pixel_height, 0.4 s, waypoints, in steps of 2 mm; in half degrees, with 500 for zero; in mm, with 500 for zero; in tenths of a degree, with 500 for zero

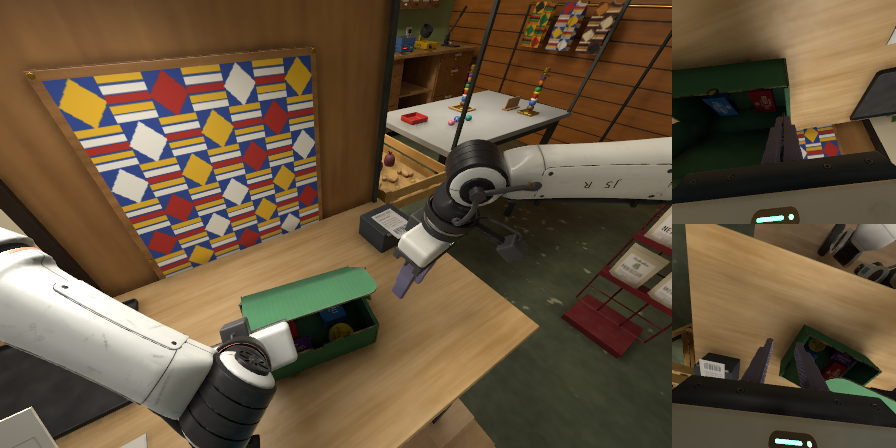R 136 413 318, -10 98 15, -77 2 -64, 41. L -153 458 245, -24 74 63, -92 3 -38, 2. Base. Camera 1363, 0 64 76, 100 0 0

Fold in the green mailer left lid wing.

R410263496488450489514 L249331452500500499498 B500500500
